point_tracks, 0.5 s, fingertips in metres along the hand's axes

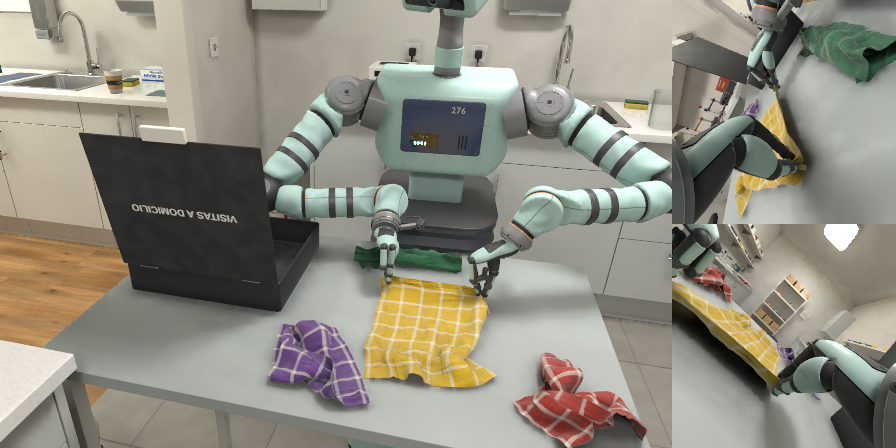R 109 115 1073, -4 100 -8, -17 -8 -98, 0, tips 9 35 105, 14 42 105, 5 39 53. L 292 136 1035, -6 97 22, 100 4 8, 0, tips 11 -31 105, 15 -42 105, 5 -38 53. Base. Camera 598, 1 -90 -43
0: (388.9, 220.8, 1.082)
1: (387.5, 277.7, 1.083)
2: (386.8, 277.9, 1.063)
3 thumb: (0.009, 0.035, 0.105)
4 index: (0.014, 0.042, 0.105)
5 middle: (0.005, 0.039, 0.053)
10: (486.5, 232.5, 1.009)
11: (484.3, 290.2, 1.036)
12: (474.6, 289.9, 1.035)
13 thumb: (0.011, -0.031, 0.105)
14 index: (0.015, -0.042, 0.105)
15 middle: (0.005, -0.038, 0.053)
base: (0.000, 0.000, 0.000)

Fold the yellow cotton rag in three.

0: (388.1, 216.3, 1.049)
1: (387.5, 273.4, 1.068)
2: (386.6, 275.1, 1.049)
3 thumb: (0.014, 0.053, 0.100)
4 index: (0.016, 0.028, 0.100)
5 middle: (0.005, 0.038, 0.053)
10: (488.3, 228.7, 0.989)
11: (485.5, 286.1, 1.023)
12: (475.7, 285.9, 1.022)
13 thumb: (0.014, -0.049, 0.099)
14 index: (0.018, -0.027, 0.098)
15 middle: (0.005, -0.037, 0.053)
